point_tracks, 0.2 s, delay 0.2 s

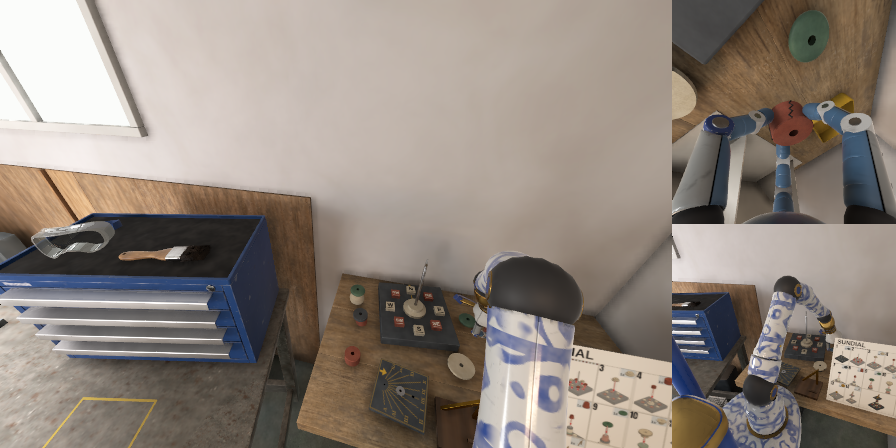R 484 334 738, 38 73 57, 88 -47 0, 42, tips 0 -22 145, 28 16 146, -29 15 146. Base. Camera 771, 0 -85 -53
0: (490.1, 310.2, 0.670)
1: (481.7, 334.9, 0.738)
2: (499.3, 325.6, 0.738)
3: (0.000, -0.022, 0.145)
4: (0.028, 0.016, 0.146)
5: (-0.029, 0.015, 0.146)
base: (0.000, 0.000, 0.000)

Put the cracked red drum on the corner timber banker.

0: (490.4, 323.7, 0.695)
1: (485.1, 346.3, 0.760)
2: (499.7, 341.1, 0.755)
3: (0.000, -0.004, 0.137)
4: (0.001, 0.002, 0.132)
5: (-0.001, 0.002, 0.133)
